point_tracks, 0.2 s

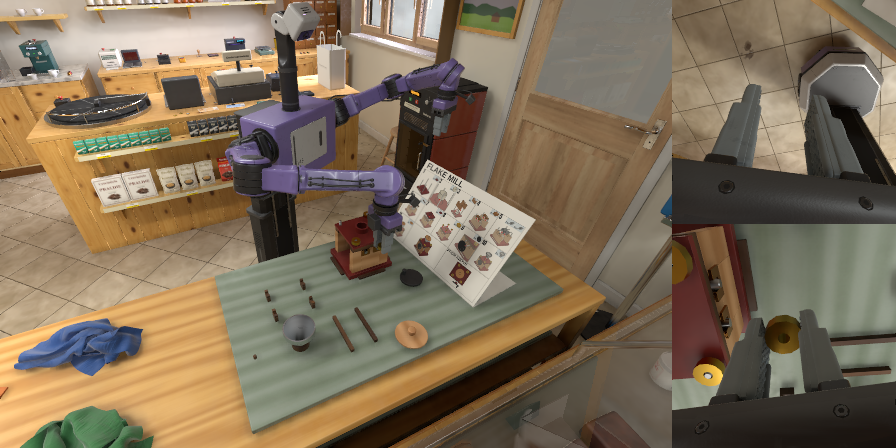R 134 62 993, 1 81 58, 51 50 -70, 26. L 400 -358 1318, 0 81 59, -70 43 -57, 36. Base. Camera 816, -1 -81 -59
0: (384.2, 209.8, 0.923)
1: (376.6, 240.2, 1.009)
2: (386.2, 248.8, 0.977)
10: (445.1, 97.7, 1.247)
11: (435.4, 131.7, 1.302)
12: (443.1, 127.8, 1.334)
base: (0.000, 0.000, 0.000)

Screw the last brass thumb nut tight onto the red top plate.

0: (368.1, 192.2, 0.947)
1: (363.3, 225.7, 1.023)
2: (368.8, 228.3, 1.013)
10: (445.0, 97.7, 1.247)
11: (435.3, 131.7, 1.302)
12: (443.0, 127.7, 1.334)
